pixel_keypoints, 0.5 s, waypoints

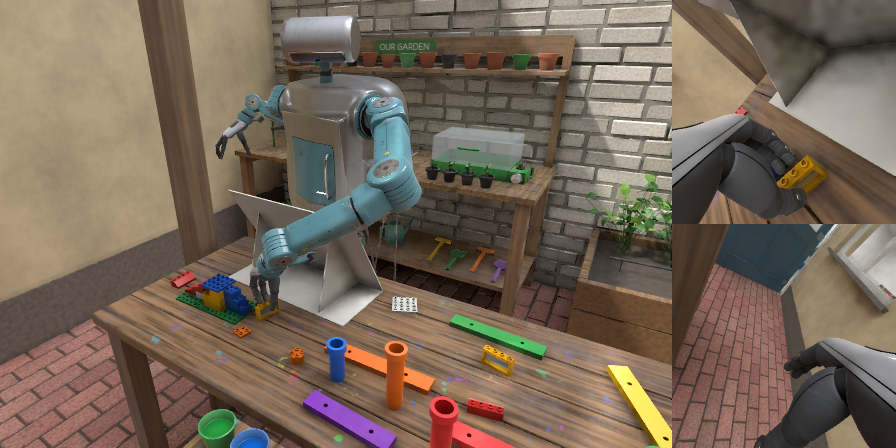R -418 -288 1789, 2 92 39, -90 19 -39, 96, tips 15 -12 123, 21 106 124, 4 106 125. L -174 197 1095, 2 92 39, 64 29 -71, 28, tips 15 -25 124, 24 -68 125, 6 -69 125. Base. Camera 654, -2 -92 -40

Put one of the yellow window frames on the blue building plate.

Rt500500500 L427552500434619505428611494t500491500i500509501m500510500 B500500500
